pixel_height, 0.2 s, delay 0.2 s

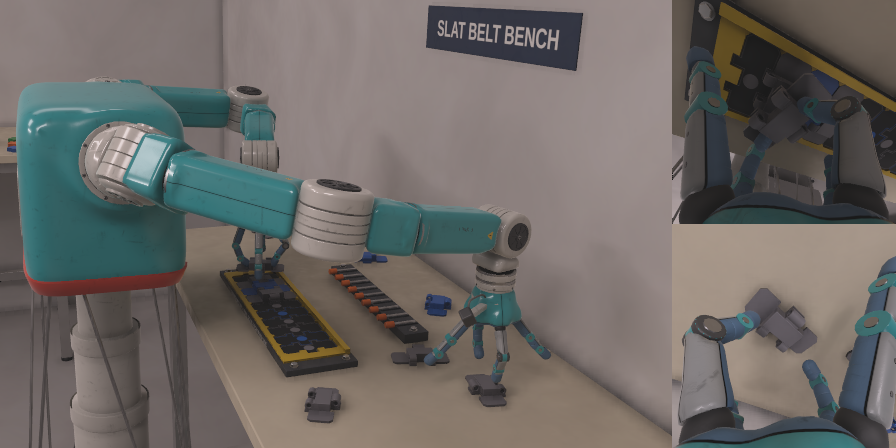R 250 537 1071, 0 100 0, -16 0 99, 62, tips 0 -38 123, 94 0 111, 0 37 123, -94 0 111. L -138 520 1460, 1 100 1, 100 -1 5, 37, tips 0 25 122, 81 0 120, 0 -25 122, -76 0 121. Base. Camera 586, 1 29 96, 100 -3 0

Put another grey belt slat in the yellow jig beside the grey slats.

R487362049500500500501t500501500i503500497m500500500r497500497 L273278064500470500485t500474486i505500497m500535478r500500500
